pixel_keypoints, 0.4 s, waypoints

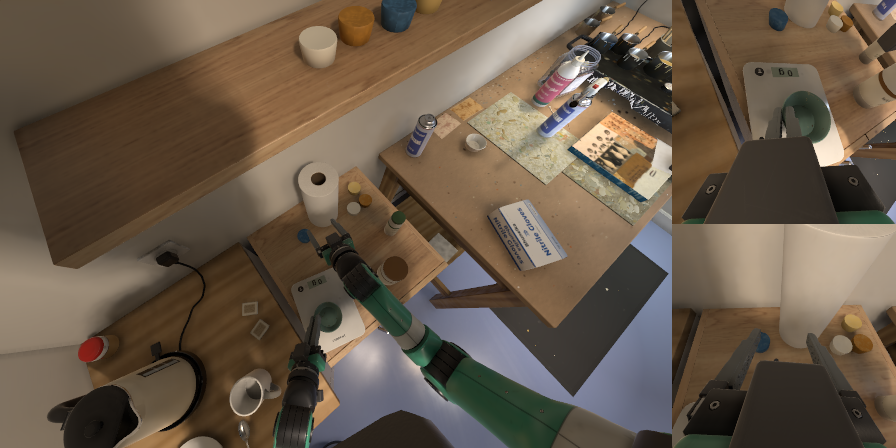R -42 13 672, -39 -45 80, 88 -44 18, 68. L -58 274 638, 8 -43 90, 90 -35 -25, 5. Base. Camera 755, 0 -36 -93

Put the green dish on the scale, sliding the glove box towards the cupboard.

R472547588455523594480512583 L471698531482638528477641524 B500500500
